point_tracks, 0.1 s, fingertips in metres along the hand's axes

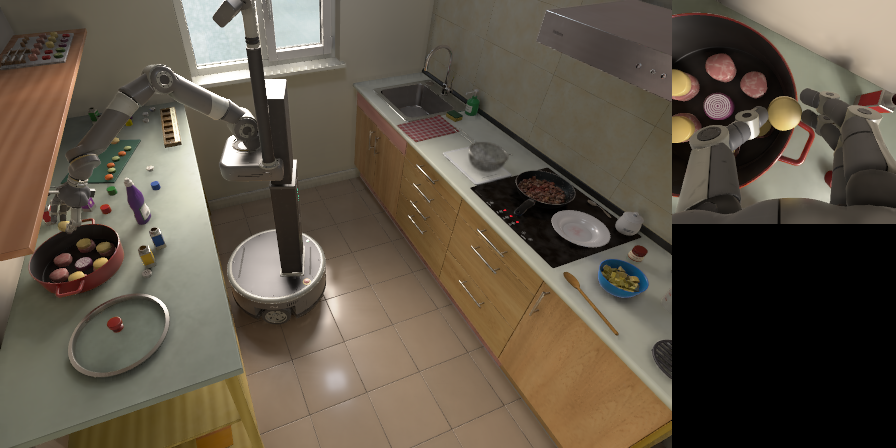R -1007 -5 1451, -47 80 38, -66 -60 45, 45, tips 0 -34 176, 30 29 177, 0 34 178, -30 100 174. Base. Camera 1122, 0 -73 -68
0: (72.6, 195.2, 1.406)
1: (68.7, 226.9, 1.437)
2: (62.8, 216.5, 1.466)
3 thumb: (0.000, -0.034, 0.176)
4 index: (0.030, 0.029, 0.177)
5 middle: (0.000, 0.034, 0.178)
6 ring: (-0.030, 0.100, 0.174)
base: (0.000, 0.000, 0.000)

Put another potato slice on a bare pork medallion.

0: (68.0, 205.7, 1.370)
1: (62.3, 236.6, 1.402)
2: (57.7, 228.0, 1.424)
3 thumb: (0.000, -0.031, 0.175)
5 middle: (0.000, 0.028, 0.177)
